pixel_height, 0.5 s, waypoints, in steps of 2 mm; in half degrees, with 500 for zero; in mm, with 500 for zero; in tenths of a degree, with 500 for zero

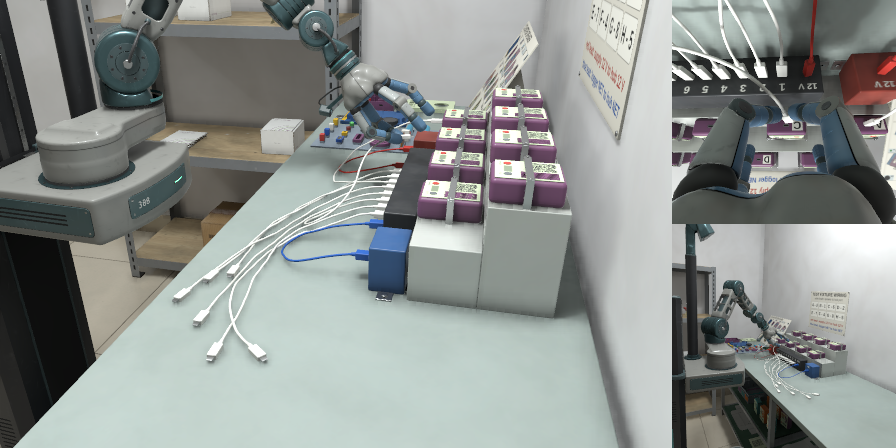R 130 351 1153, 65 73 -20, 70 -48 53, 74, tips 0 -16 156, 20 0 157, 0 77 159, -79 0 161. Base. Camera 1276, 0 44 90, 100 1 0

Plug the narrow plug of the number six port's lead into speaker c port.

R405132462505509501489t500513494i474500484m500505499r495500499 B500500500
